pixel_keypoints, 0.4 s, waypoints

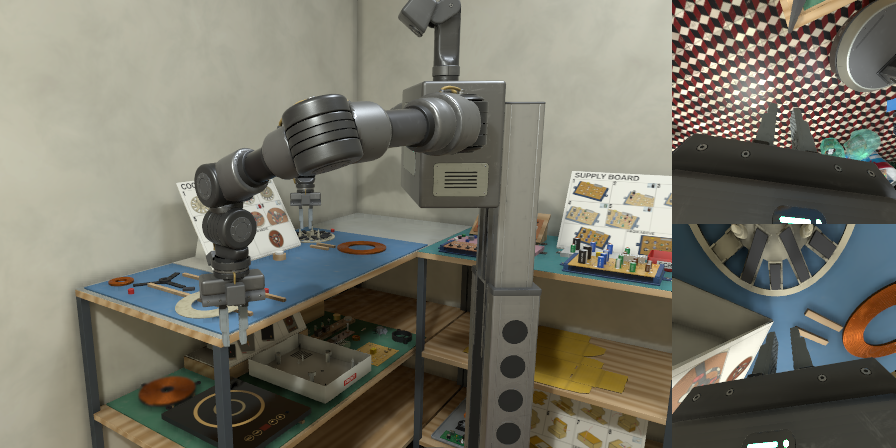R -110 6 1943, 1 100 6, 100 -2 8, 19. L -187 209 977, 0 98 20, 94 -7 33, 20. Base. Camera 1312, -1 -98 -20

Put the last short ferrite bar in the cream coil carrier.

R452457420448510422458509432 L395575500 B500500500
